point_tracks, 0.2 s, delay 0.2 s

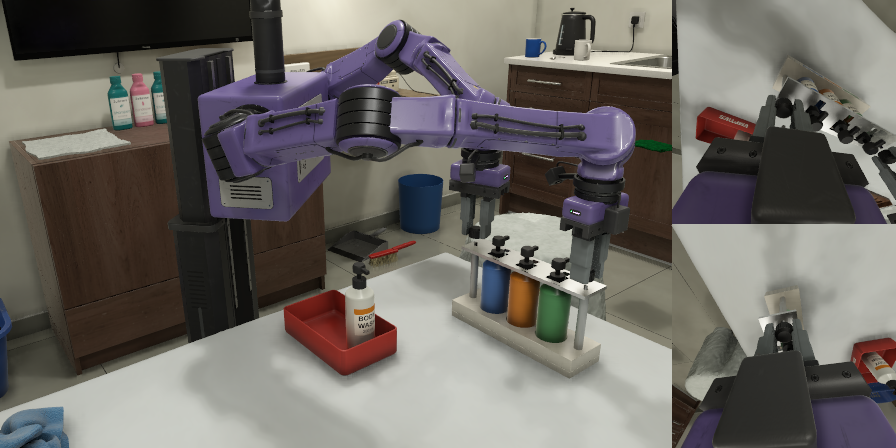R 389 73 949, 3 93 36, -83 22 -52, 25. L 259 9 1128, 2 93 36, 80 20 -57, 24. Base. Camera 594, -3 -93 -36
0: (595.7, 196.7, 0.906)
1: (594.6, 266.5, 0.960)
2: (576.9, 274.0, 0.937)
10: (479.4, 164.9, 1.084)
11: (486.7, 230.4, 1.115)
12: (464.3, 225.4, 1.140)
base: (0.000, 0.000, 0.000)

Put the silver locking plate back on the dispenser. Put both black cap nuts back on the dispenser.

0: (595.6, 199.7, 0.909)
1: (590.2, 271.1, 0.957)
2: (582.1, 274.5, 0.946)
10: (479.2, 168.2, 1.084)
11: (480.8, 232.3, 1.121)
12: (470.3, 230.0, 1.133)
